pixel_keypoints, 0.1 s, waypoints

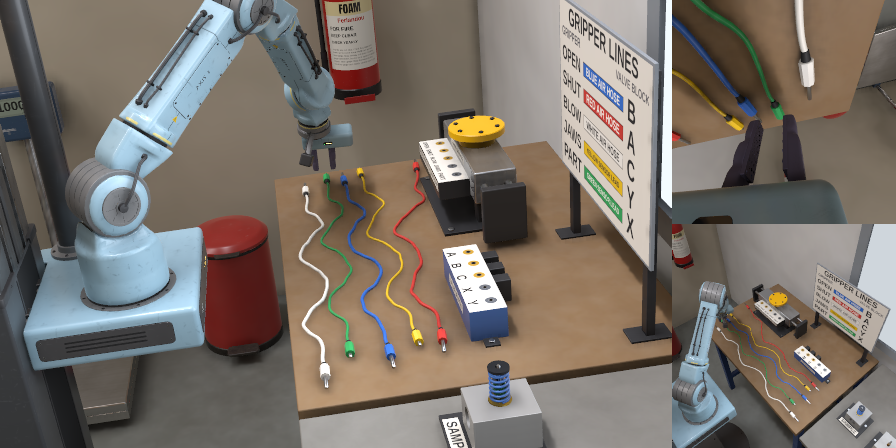R -37 -128 2162, 8 74 67, -100 10 1, 24. Camera 870, -11 -90 -43

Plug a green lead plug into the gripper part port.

R479345507494411507474415506
